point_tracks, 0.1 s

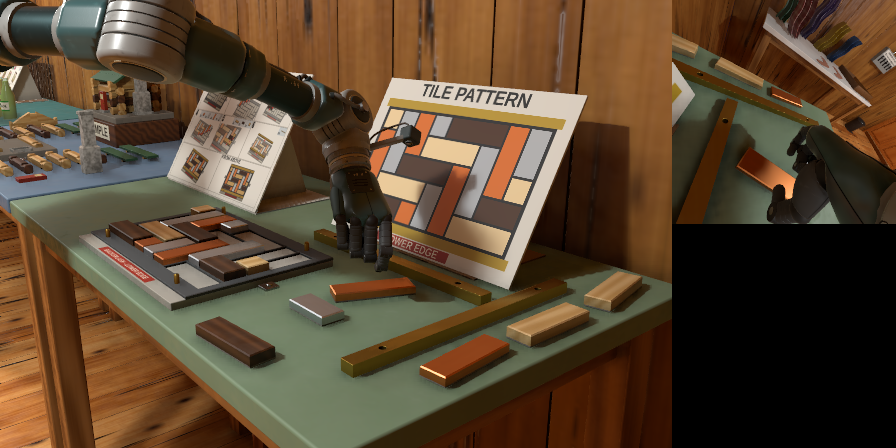R 50 61 973, 2 96 27, 24 26 -94, 28, tips 16 17 107, 16 76 107, 7 44 74, -10 40 66, -22 39 59. Base. Camera 1232, -2 -96 -29
0: (370.8, 182.9, 0.941)
1: (366.2, 261.5, 0.996)
2: (376.0, 272.3, 0.951)
3: (0.016, 0.017, 0.107)
4: (0.016, 0.076, 0.107)
5: (0.007, 0.044, 0.074)
6: (-0.010, 0.040, 0.066)
7: (-0.022, 0.039, 0.059)
base: (0.000, 0.000, 0.000)

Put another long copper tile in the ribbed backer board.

0: (371.8, 188.7, 0.943)
1: (367.7, 266.9, 0.998)
2: (377.2, 277.9, 0.953)
3: (0.017, 0.018, 0.107)
4: (0.016, 0.077, 0.107)
7: (-0.021, 0.039, 0.059)
